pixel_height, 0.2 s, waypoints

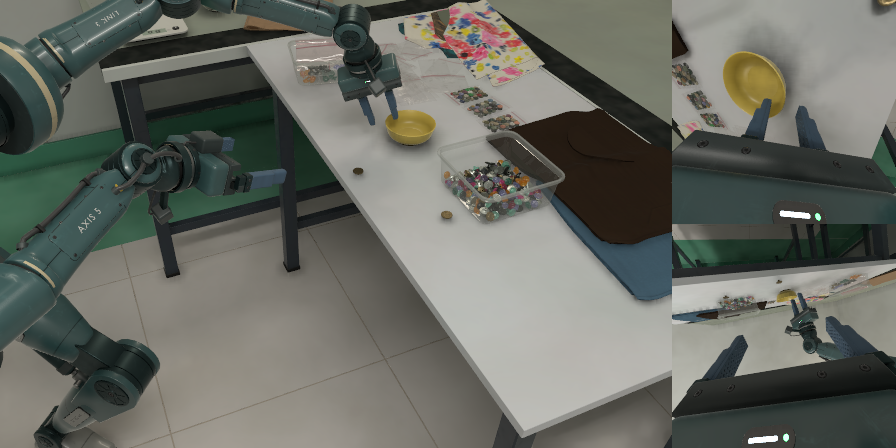R -127 573 820, 64 38 67, -72 -1 69, 110. L 94 670 1114, 31 94 17, -95 31 2, 36. Camera 723, 0 65 76, 100 0 0

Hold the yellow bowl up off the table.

R250159150 L385121035500500500500
